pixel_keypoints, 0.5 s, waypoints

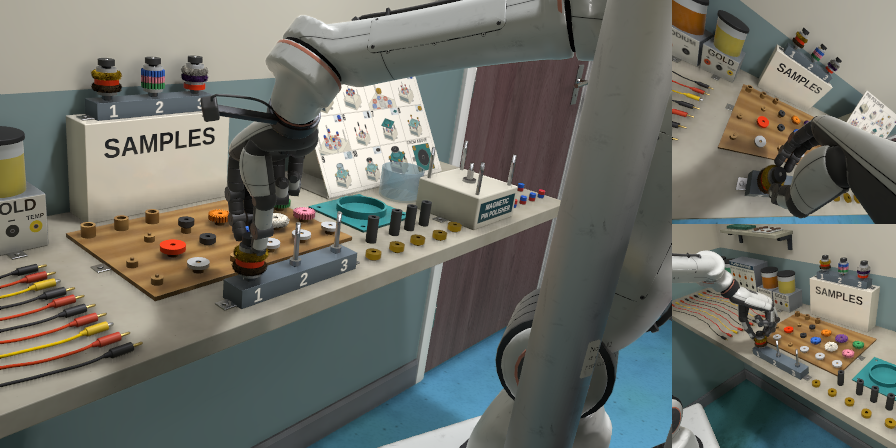R -116 13 955, -7 93 35, -39 -35 85, 30, tips 21 41 177, 34 92 179, 9 92 178, -14 57 93, -30 55 85. Base. Camera 463, 10 -93 -36

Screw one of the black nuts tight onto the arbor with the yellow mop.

R421389499428518511405505490t500500500m499501500r500500500l500500500
